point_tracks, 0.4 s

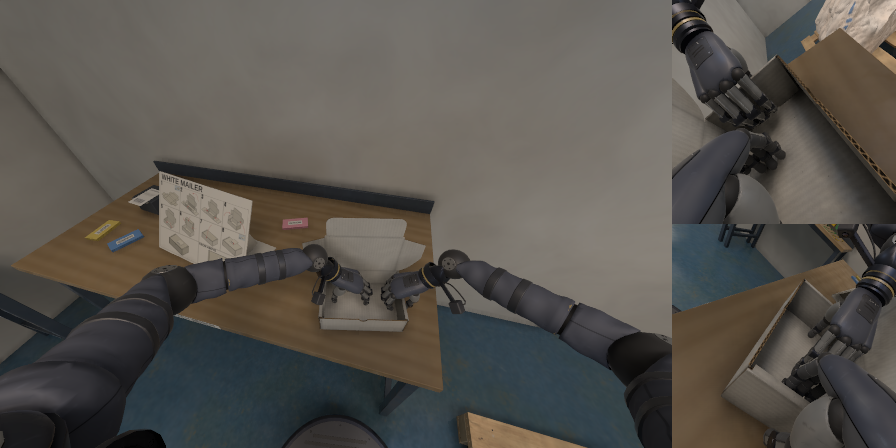R 190 249 684, 0 73 69, -100 -2 2, 29, tips 15 24 125, 21 68 125, 5 68 124, -12 73 121, -27 71 109. L 45 243 712, 0 72 69, -100 -2 2, 79, tips 15 2 124, 21 -96 124, 4 -89 123, -13 -94 122, -27 -95 107. Base. Head 6 43. Camera 1481, 0 -73 -69
0: (405.7, 283.4, 0.602)
1: (405.2, 304.9, 0.684)
2: (389.0, 304.4, 0.685)
3: (0.015, 0.024, 0.125)
4: (0.021, 0.068, 0.125)
5: (0.005, 0.068, 0.124)
6: (-0.012, 0.073, 0.121)
7: (-0.027, 0.071, 0.109)
10: (351.3, 278.6, 0.629)
11: (333.7, 298.8, 0.713)
12: (364.8, 299.8, 0.711)
13: (0.015, 0.002, 0.124)
14: (0.021, -0.096, 0.124)
15: (0.004, -0.089, 0.123)
16: (-0.013, -0.094, 0.122)
17: (-0.027, -0.095, 0.107)
base: (0.000, 0.000, 0.000)
head: (0.099, 0.759)

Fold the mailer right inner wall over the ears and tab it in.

0: (407.3, 276.5, 0.584)
1: (407.9, 299.6, 0.665)
2: (388.9, 299.1, 0.667)
3: (0.015, 0.020, 0.125)
4: (0.021, 0.072, 0.125)
5: (0.004, 0.072, 0.125)
6: (-0.013, 0.073, 0.121)
7: (-0.027, 0.075, 0.109)
10: (350.6, 282.2, 0.642)
11: (331.9, 301.7, 0.724)
12: (361.9, 303.4, 0.725)
13: (0.015, 0.000, 0.124)
14: (0.021, -0.093, 0.125)
15: (0.004, -0.092, 0.126)
